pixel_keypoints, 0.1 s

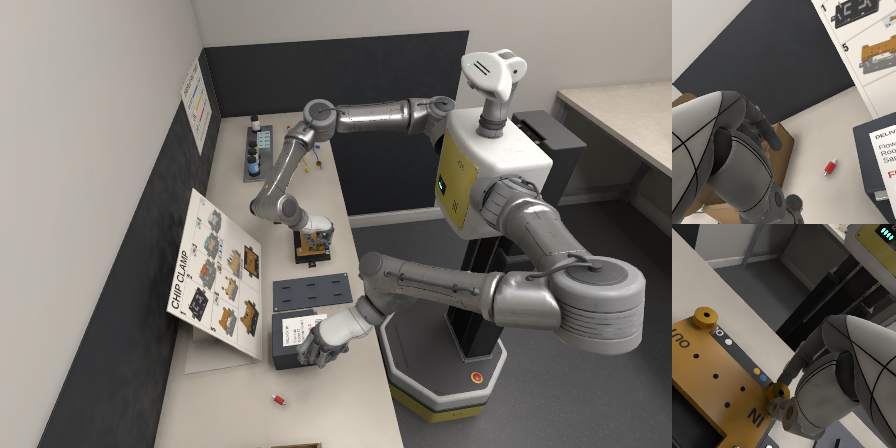R -52 67 1173, 2 73 68, 92 -28 27, 5, tips 17 37 133, 18 68 133, 7 49 68, -11 46 61. L -34 287 797, -27 81 52, 84 -7 54, 34, tips 14 -16 125, 16 -86 127, 7 -47 80, -11 -43 71. Base. Camera 891, -2 -74 -67

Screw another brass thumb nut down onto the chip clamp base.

R481487500481531501485528499t507549468i510450467m500500500r500500500 L498641500495691502471702498t500501500i500500500m500500500r500500500 B500500500
